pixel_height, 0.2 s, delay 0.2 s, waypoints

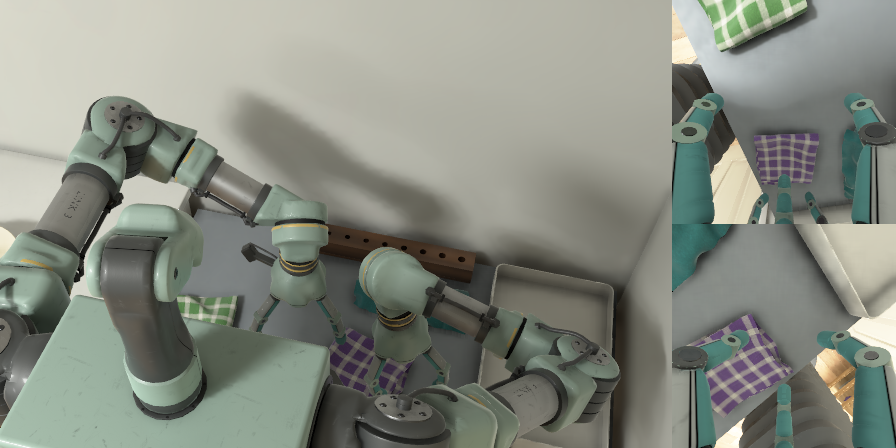R 120 1145 657, 16 98 -9, 7 -10 -99, 86, tips 0 -52 146, 43 25 147, -44 26 147. L -59 1112 747, -5 100 1, -3 -1 100, 142, tips 0 81 147, 70 -40 146, -70 -40 147. Camera 1205, 0 76 65, 100 0 0

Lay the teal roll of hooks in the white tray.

R409361099500500500505t500498500i503502500m497502500 L296302133500500501500i500500500m500500500
